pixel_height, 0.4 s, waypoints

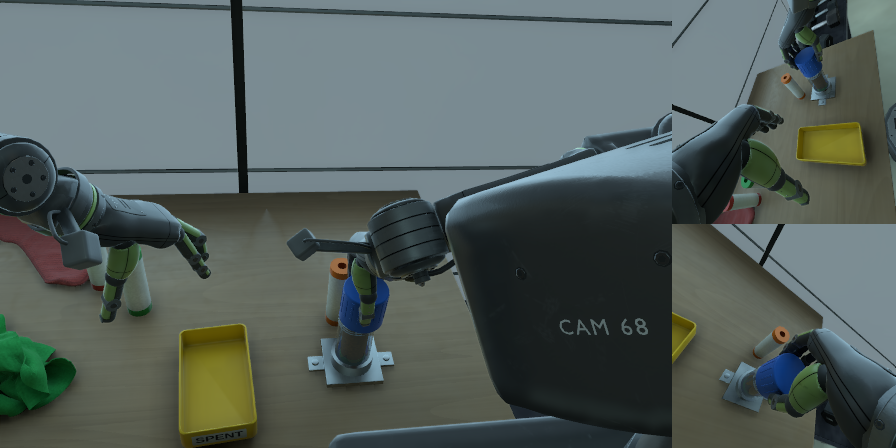R 74 528 502, 0 100 0, -7 0 100, 53, tips 13 14 124, 22 81 125, 4 83 125, -13 76 122, -28 78 109. L -173 464 439, 0 100 1, -74 0 -67, 96, tips 15 12 123, 21 -106 124, 4 -106 125, -13 -107 122, -28 -104 102. Base. Camera 671, 5 63 78, 100 -8 0

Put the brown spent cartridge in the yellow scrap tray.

R360297144500408500485t501526495i498485498m500490499r501496499l500500500 L156287206500500500500 B500499500
